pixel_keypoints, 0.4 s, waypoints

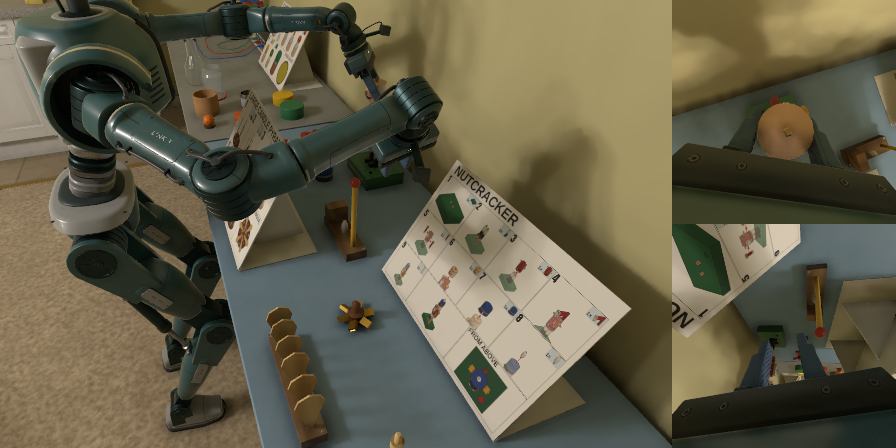R 115 -113 853, -2 33 95, -90 40 -16, 33. L 114 -357 1189, 48 73 48, -17 61 -77, 53. Base. Camera 1474, 0 -79 -62

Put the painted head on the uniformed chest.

R568364501571403501544421500 L524246502543312506544300498 B500500500
